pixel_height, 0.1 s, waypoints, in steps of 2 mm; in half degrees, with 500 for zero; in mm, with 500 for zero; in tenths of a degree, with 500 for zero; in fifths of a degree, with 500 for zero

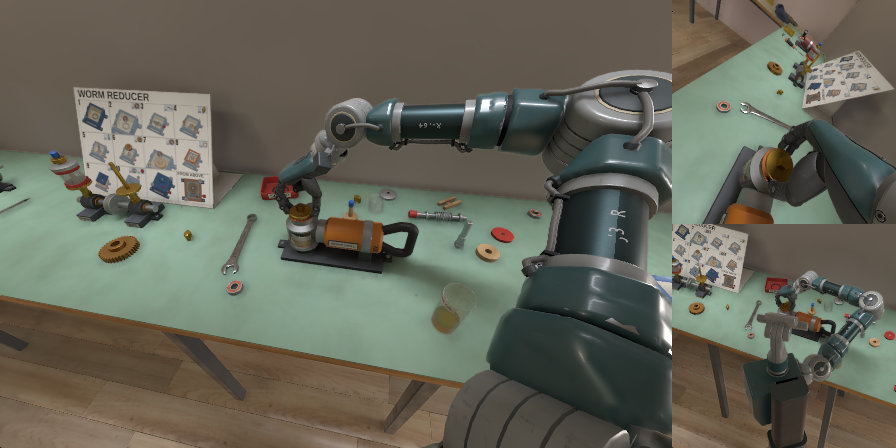R -80 344 430, 0 100 -1, -96 0 28, 46, tips 15 16 125, 24 77 126, 6 77 126, -10 43 56, -22 42 51. Base. Head -30 42. Camera 1335, 0 67 74, 100 0 0

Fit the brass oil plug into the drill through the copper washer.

R300206498501495499502t500500500i500502500m500502500r500500500l501499501 B500500500 E504498
